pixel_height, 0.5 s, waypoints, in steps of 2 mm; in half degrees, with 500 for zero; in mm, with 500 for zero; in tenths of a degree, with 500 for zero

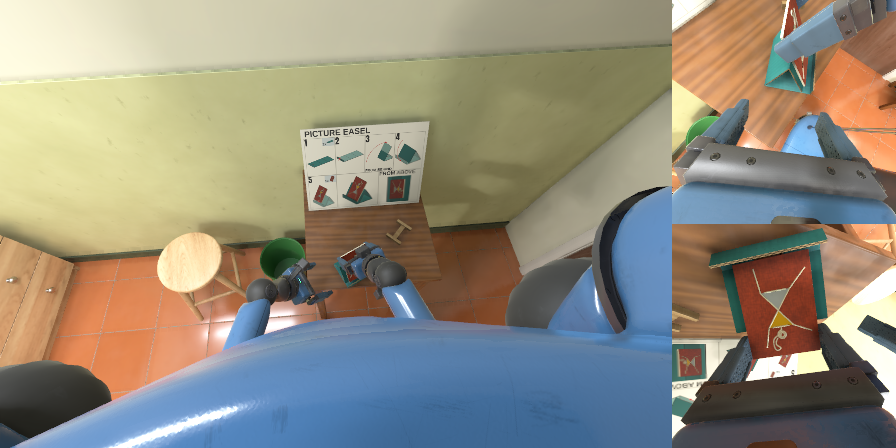R 58 847 316, -33 77 55, -85 0 -52, 89. L -52 868 238, 59 73 35, 52 0 -86, 94. Base. Camera 1701, 0 89 45, 100 0 0

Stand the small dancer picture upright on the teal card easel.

R354254426501500500495 L318279417 B500500500
